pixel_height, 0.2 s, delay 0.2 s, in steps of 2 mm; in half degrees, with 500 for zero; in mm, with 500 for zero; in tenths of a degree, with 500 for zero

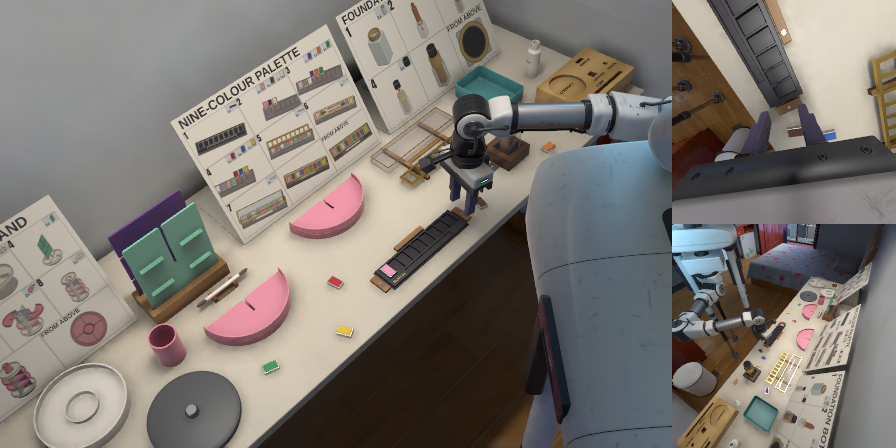R 143 1078 966, -5 100 -3, -50 0 87, 39. Base. Camera 1909, -8 75 65, 99 11 0

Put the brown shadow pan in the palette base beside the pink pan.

R480192409503506495500 B500500500
